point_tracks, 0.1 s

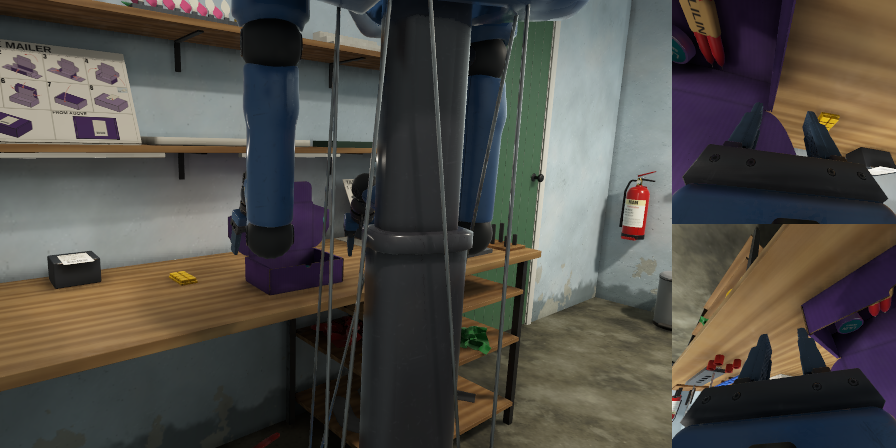R 65 78 1377, -6 78 62, -100 -1 -9, 38. L -261 66 1351, -24 82 53, -80 14 -58, 57. Base. Camera 424, 2 -98 -17
0: (361.1, 217.2, 1.303)
1: (367.0, 249.6, 1.380)
2: (347.3, 249.5, 1.374)
10: (250.7, 211.4, 1.288)
11: (232.2, 248.2, 1.328)
12: (256.7, 243.7, 1.373)
base: (0.000, 0.000, 0.000)

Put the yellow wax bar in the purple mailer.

0: (361.2, 217.2, 1.303)
1: (367.1, 249.6, 1.380)
2: (347.4, 249.5, 1.375)
10: (231.0, 216.6, 1.267)
11: (210.8, 253.7, 1.304)
12: (237.8, 248.9, 1.354)
